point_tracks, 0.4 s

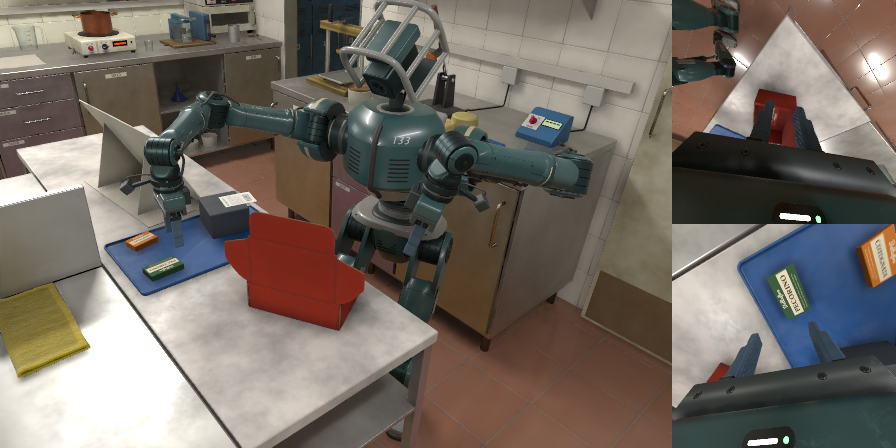R -382 25 1221, -3 87 49, -50 -44 75, 66. L 150 40 1015, -28 79 54, -34 45 -83, 28. Base. Camera 751, 3 -87 -50
0: (166.8, 187.5, 1.162)
1: (178.3, 241.9, 1.189)
2: (168.7, 225.3, 1.253)
10: (435.1, 193.2, 0.949)
11: (408.7, 249.4, 0.995)
12: (414.1, 237.6, 1.035)
base: (0.000, 0.000, 0.000)

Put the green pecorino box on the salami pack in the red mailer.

0: (151.4, 187.8, 1.162)
1: (167.6, 240.8, 1.194)
2: (149.7, 226.9, 1.247)
